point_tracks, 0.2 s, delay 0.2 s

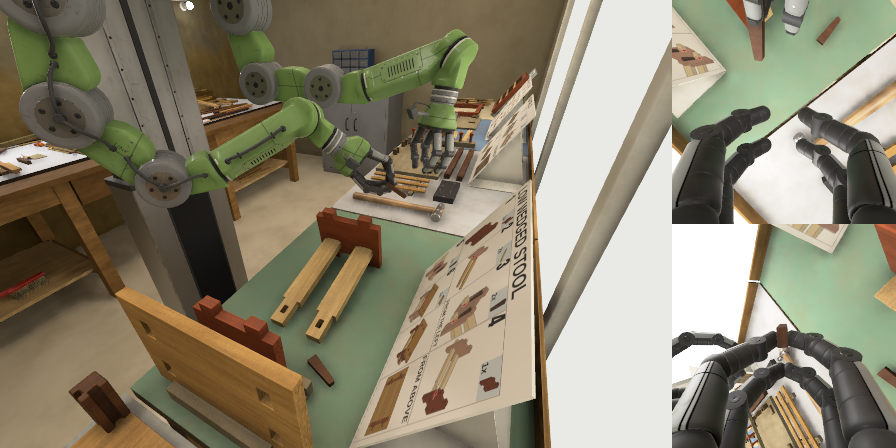R 126 -101 736, 79 51 34, -60 72 34, 3, tips 18 -10 145, 18 9 146, -18 5 145, -18 -4 145. L 231 -149 767, -13 91 40, -35 -42 84, 26, tips 18 21 146, 18 -21 147, -18 -21 147, -18 21 146. Base. Camera 485, -4 -85 -52
0: (348.4, 153.0, 0.695)
1: (389.6, 178.1, 0.732)
2: (383.4, 185.3, 0.739)
3: (0.018, -0.010, 0.145)
4: (0.018, 0.009, 0.146)
5: (-0.018, 0.005, 0.145)
6: (-0.018, -0.004, 0.145)
10: (437.8, 115.6, 0.719)
11: (420.1, 162.6, 0.787)
12: (431.0, 167.3, 0.748)
13: (0.018, 0.021, 0.146)
14: (0.018, -0.021, 0.147)
15: (-0.018, -0.021, 0.147)
16: (-0.018, 0.021, 0.146)
base: (0.000, 0.000, 0.000)

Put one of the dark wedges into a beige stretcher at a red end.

0: (353.2, 148.2, 0.686)
1: (386.4, 184.8, 0.724)
2: (379.5, 189.3, 0.732)
3: (0.018, 0.020, 0.126)
4: (0.018, -0.034, 0.113)
5: (-0.018, -0.034, 0.114)
6: (-0.018, 0.035, 0.113)
10: (421.2, 105.1, 0.740)
11: (418.7, 152.1, 0.810)
12: (429.3, 154.5, 0.770)
13: (0.018, 0.020, 0.146)
16: (-0.018, 0.020, 0.147)
